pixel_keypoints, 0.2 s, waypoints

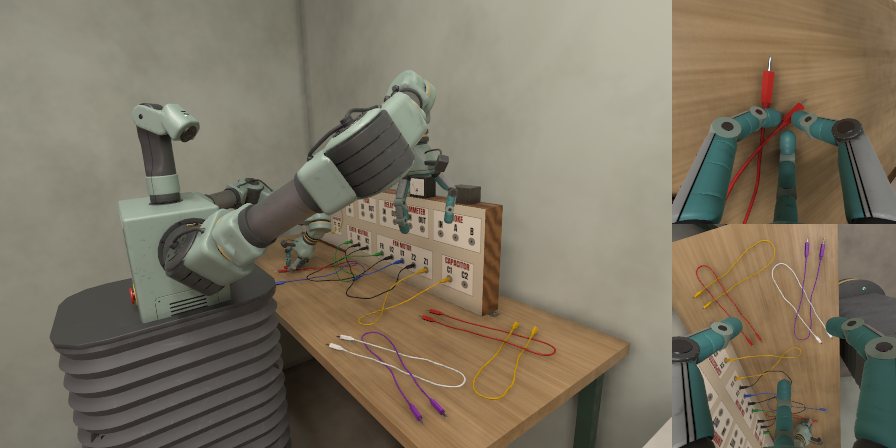R 168 -10 753, 12 97 22, -98 8 21, 95, tips 0 -56 147, 48 28 146, -48 28 146. L -172 165 1456, -49 71 51, -70 -67 25, 16, tips 0 18 147, 15 -3 145, -15 -3 145. Base. Camera 1330, -6 -97 -24

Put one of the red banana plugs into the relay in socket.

R577403502612487501551495503t500499500i500500500m500501500 L469532502450558503459570501t500500500i501494503m499493502 B500500500
